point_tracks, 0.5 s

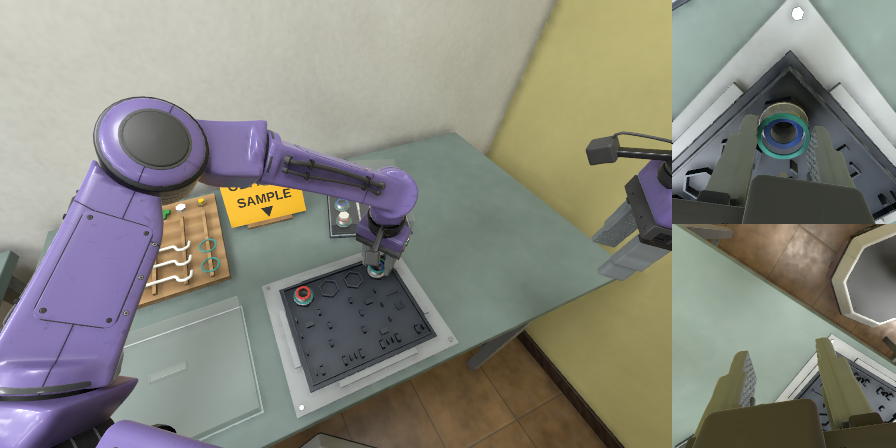R 377 40 399, 0 67 74, -41 68 -61, 50. L 92 85 643, 0 67 74, 85 39 -35, 41. Base. Camera 1433, 0 -67 -74
0: (690.3, 184.6, 0.310)
1: (606.9, 234.1, 0.420)
2: (615.6, 272.0, 0.377)
10: (383.5, 225.6, 0.554)
11: (389.7, 267.8, 0.632)
12: (364.7, 255.8, 0.654)
base: (0.000, 0.000, 0.000)

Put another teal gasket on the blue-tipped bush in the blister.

0: (690.0, 184.5, 0.310)
1: (606.7, 234.0, 0.420)
2: (615.3, 271.9, 0.378)
10: (382.3, 230.7, 0.565)
11: (387.9, 271.2, 0.644)
12: (364.5, 259.9, 0.665)
